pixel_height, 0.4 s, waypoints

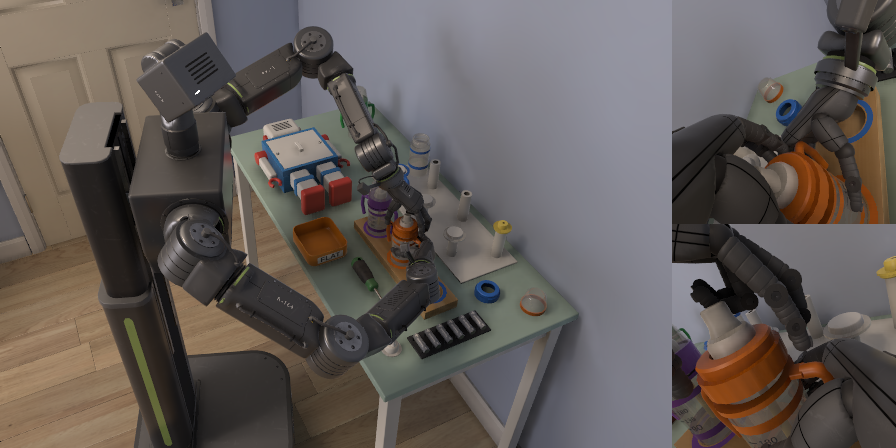R 172 1074 1114, -54 42 73, 81 0 59, 51, tips 12 8 105, 18 71 105, 3 71 105, -10 70 102, -23 67 92. L 169 1015 1115, -2 100 1, -92 -3 40, 73, tips 13 4 104, 20 -82 105, 5 -82 105, -8 -34 55, -18 -33 50. Base. Camera 1147, 0 67 74, 100 0 0

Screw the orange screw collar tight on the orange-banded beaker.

R404243073499500499485t501528495i499484498m500493499r500495500l500500500 L406225134500386497484t499491500i500508500m500509500l500500500 B500500500
